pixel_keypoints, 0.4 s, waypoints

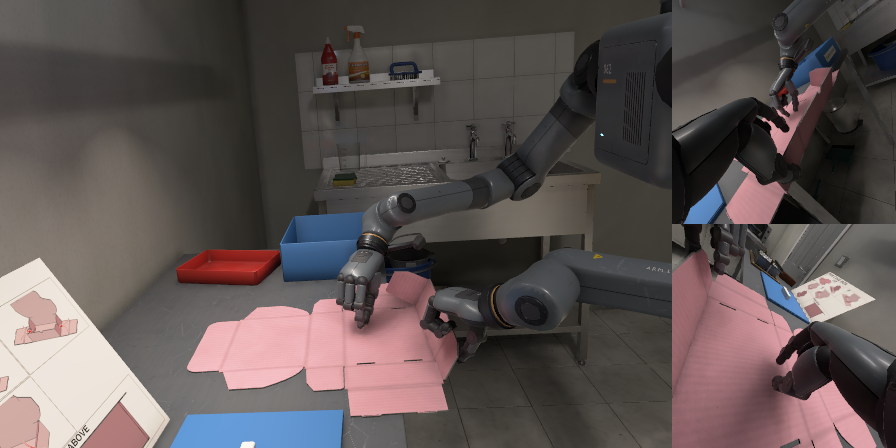R 50 184 1063, -6 100 3, -50 0 -86, 7, tips 17 31 123, 25 65 125, 6 44 75, -13 40 67. L 178 189 885, -21 80 56, 61 55 -57, 35, tips 17 -11 124, 27 -82 125, 6 -43 74, -13 -41 67. Base. Camera 469, -7 -97 -25

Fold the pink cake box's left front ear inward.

R528557506530644514519650498t498480502i500500500m500500500r500500500 L593571513586670510566640513t500500500i500500500m500500500r500500500 B500500500
